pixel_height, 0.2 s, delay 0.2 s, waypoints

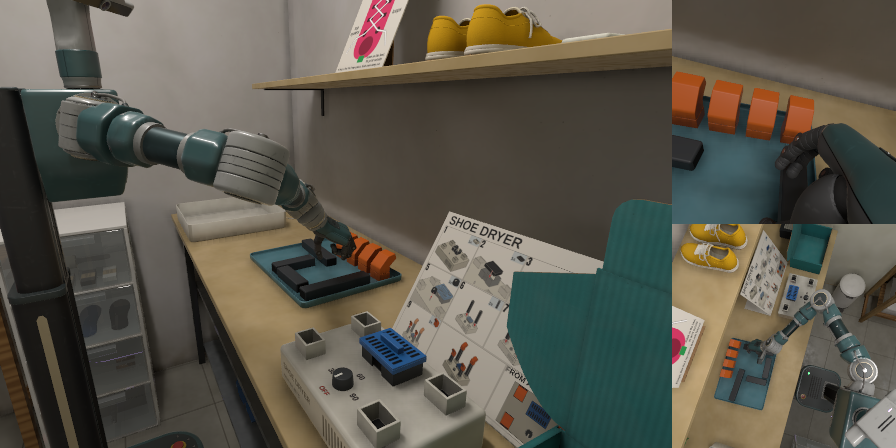R -16 399 1014, -12 93 34, 97 3 26, 48, tips 15 15 124, 24 79 126, 6 78 125, -10 40 66, -22 39 60. Base. Camera 497, 0 30 96, 100 1 0

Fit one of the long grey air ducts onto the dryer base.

R328246083506491501501t500499501i500500500m500500500r500500500l500500500 B500500501
